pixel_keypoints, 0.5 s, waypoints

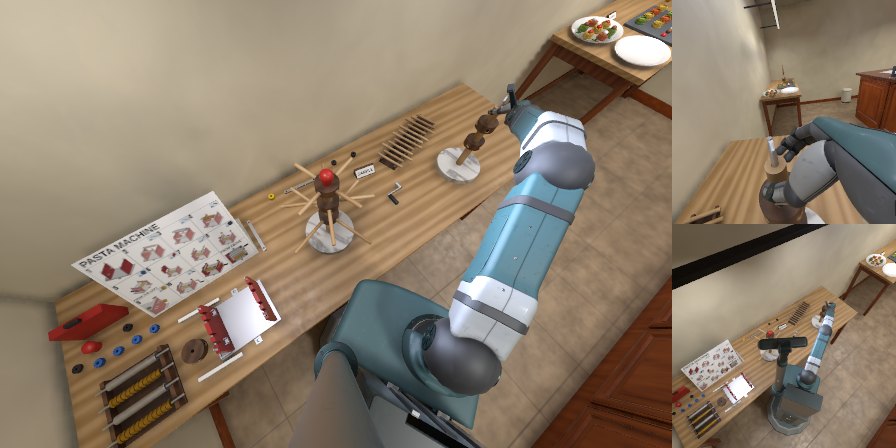R 584 -408 828, -20 -38 90, 96 -26 11, 42, tips 15 18 124, 24 76 126, 6 76 125. Base. Camera 1737, 0 -43 -90

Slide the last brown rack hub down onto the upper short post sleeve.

R720322389667331403696322407t500476500i499523500m500523500 B500500500
